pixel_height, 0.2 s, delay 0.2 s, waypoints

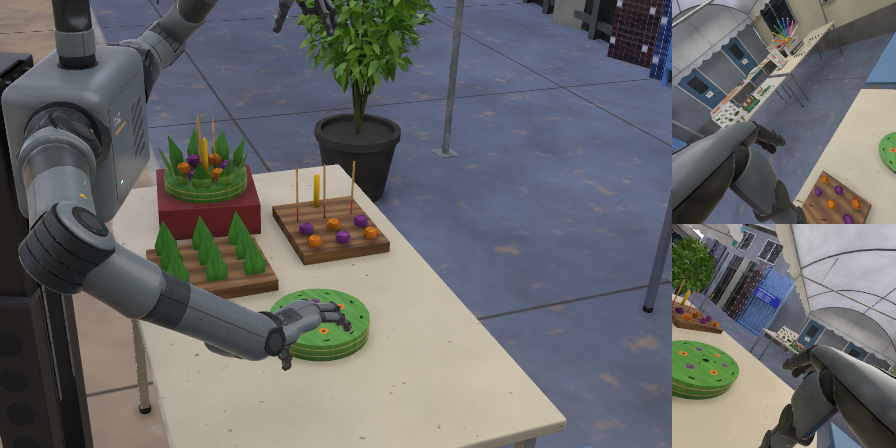R -20 866 1194, 31 87 39, 69 -49 54, 96, tips 17 -13 122, 29 106 123, 6 107 125, -18 107 121. L -56 469 1813, 0 100 0, -100 0 5, 96, tips 17 13 122, 29 -106 123, 6 -107 125, -13 -40 72. Base. Camera 1038, 1 47 88, 100 -3 0

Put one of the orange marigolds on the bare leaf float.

R309339172t500500500i500500500m500500500r500500500 L305032559500500500488t500489502i499511501m500512500r500500495 B500500500
